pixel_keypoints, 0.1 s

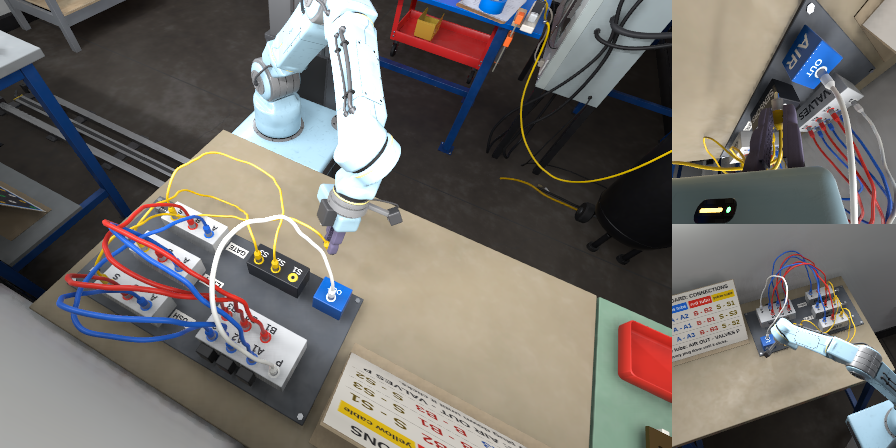R -7 40 633, -28 77 58, 35 64 -68, 12. Camera 665, 9 -56 -82

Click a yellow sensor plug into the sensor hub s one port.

R520447499490520487496535496
